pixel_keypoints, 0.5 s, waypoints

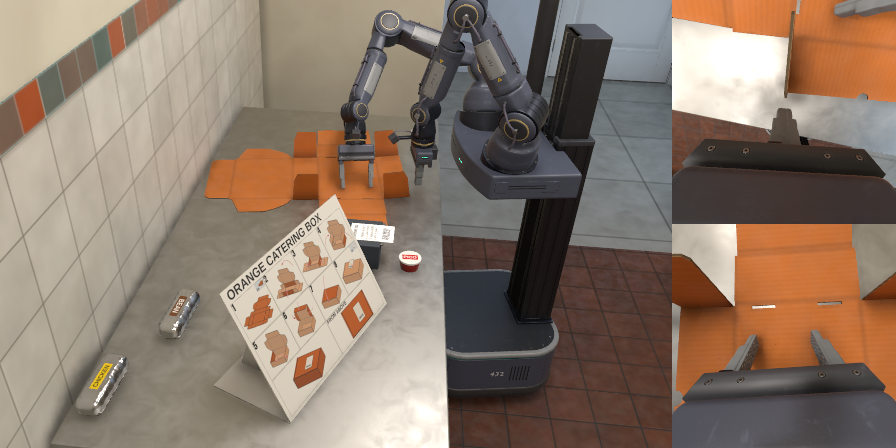R 64 -124 2055, 3 100 1, -100 3 -8, 76. L 246 -130 1983, -2 83 55, -5 -55 83, 0. Base. Camera 1046, 2 -83 -55

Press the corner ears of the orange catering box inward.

R518385502537441503503443503 L581380500577431500577436500 B500500500
